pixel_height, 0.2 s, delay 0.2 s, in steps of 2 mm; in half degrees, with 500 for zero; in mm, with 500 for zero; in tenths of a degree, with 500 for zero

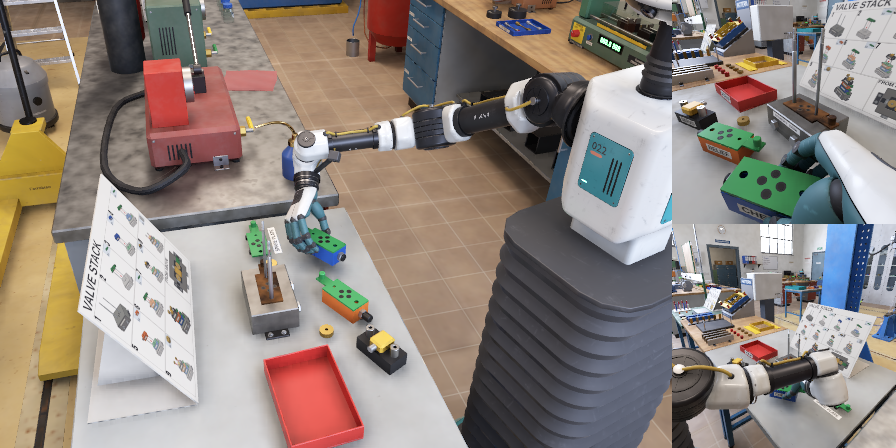R -20 849 1125, 46 77 -45, -60 -11 -79, 39, tips 14 18 124, 22 73 126, 4 72 125, -13 71 122, -28 70 109. Base. Camera 1725, 1 58 82, 100 -2 0

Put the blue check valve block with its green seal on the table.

R319253421500500500485t505553475i499471491m500485496r501491498l499497500 B500500500
